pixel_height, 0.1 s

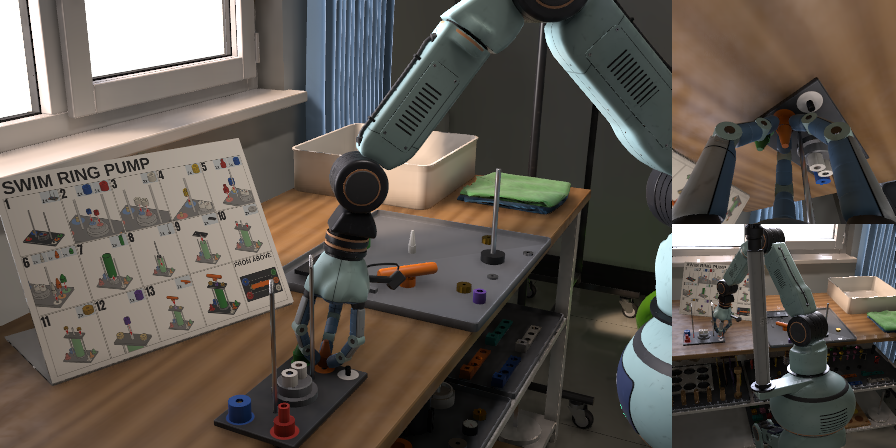R -16 531 993, -18 98 -8, -12 -10 -99, 13, tips 0 -14 146, 13 7 146, -12 7 146. Base. Camera 565, 0 32 95, 100 0 0

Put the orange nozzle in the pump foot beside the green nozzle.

R324356029500500500487t501510495i487493493m511495495 B500500500
